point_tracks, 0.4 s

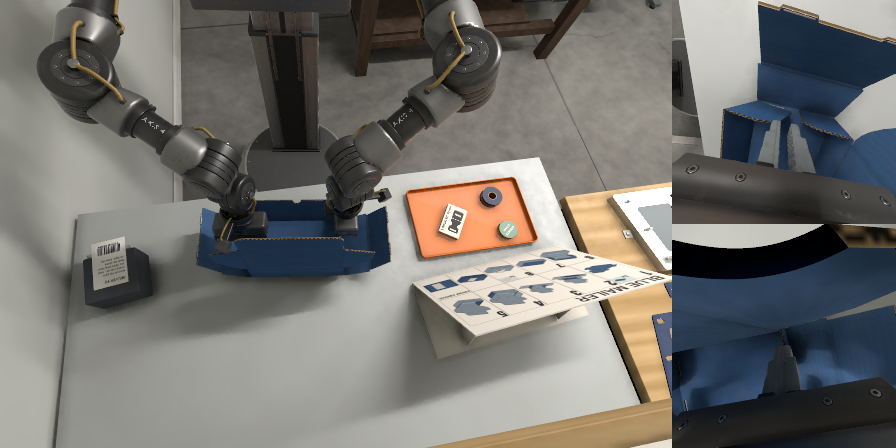R -209 70 847, -2 67 74, -100 3 -6, 0. L 16 4 871, -5 35 93, 4 93 -35, 12. Base. Camera 910, 4 -35 -94
0: (238.2, 218.3, 0.757)
1: (251.5, 252.2, 0.847)
2: (243.1, 252.4, 0.846)
10: (345.0, 205.2, 0.759)
11: (341.7, 230.9, 0.865)
12: (341.1, 218.8, 0.876)
base: (0.000, 0.000, 0.000)

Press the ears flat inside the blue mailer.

0: (238.1, 220.5, 0.764)
1: (251.2, 253.7, 0.854)
2: (242.6, 254.0, 0.853)
10: (344.3, 218.0, 0.769)
11: (341.1, 242.1, 0.875)
12: (340.5, 229.2, 0.887)
